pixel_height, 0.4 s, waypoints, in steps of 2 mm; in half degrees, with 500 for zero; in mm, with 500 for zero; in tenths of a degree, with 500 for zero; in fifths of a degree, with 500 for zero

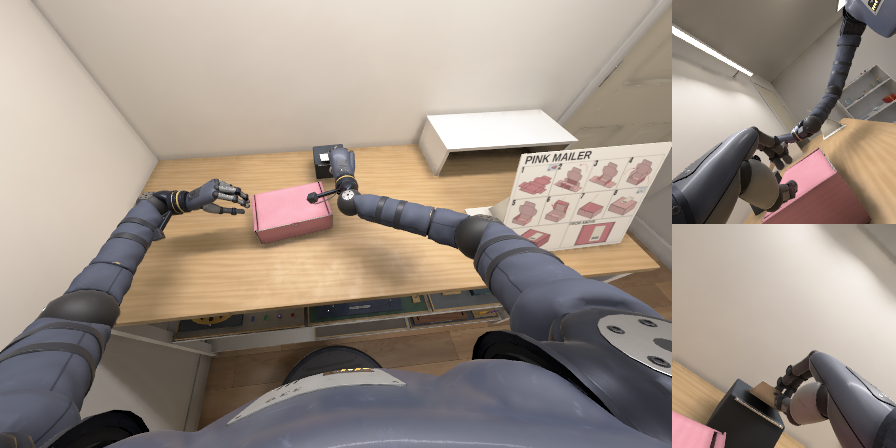R -9 490 616, -12 58 81, -9 -81 57, 0, tips 15 42 123, 23 52 124, 5 52 124, -10 42 57, -22 41 52. L -267 493 412, 77 61 15, -60 79 -12, 22, tips 15 -28 124, 23 -65 125, 6 -65 125, -10 -41 66, -21 -39 59. Base. Head -10 55. Camera 1412, 0 81 58, 100 0 0

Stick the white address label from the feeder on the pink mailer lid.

R333147492507500501500t502515494i498491496m500492496r499500500l500500500 L242206459500500500501t500500500i500500500m500500500r500500500l501500501 B500500500
